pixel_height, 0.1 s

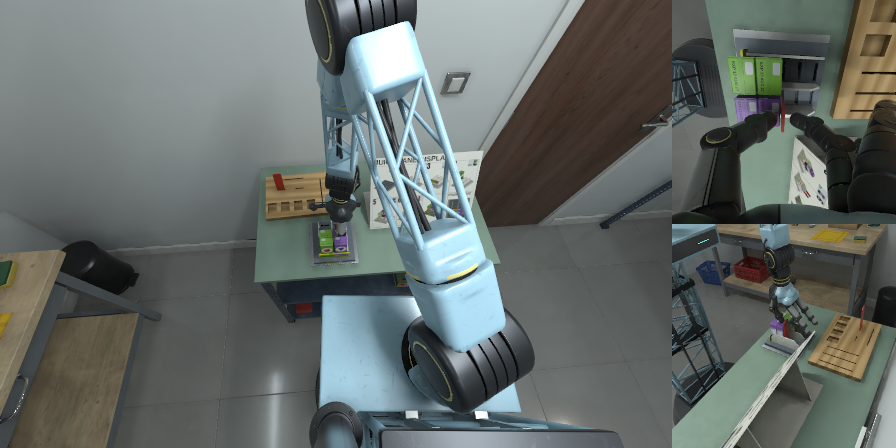R 13 924 520, -1 100 2, -8 -2 100, 16, tips 0 -21 175, 30 118 163, 0 18 178, -30 114 165. Base. Camera 1069, 0 87 49, 100 0 0

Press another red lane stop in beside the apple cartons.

R338222153500500500501t500500500i500506495m500501500r500510493 B500500500
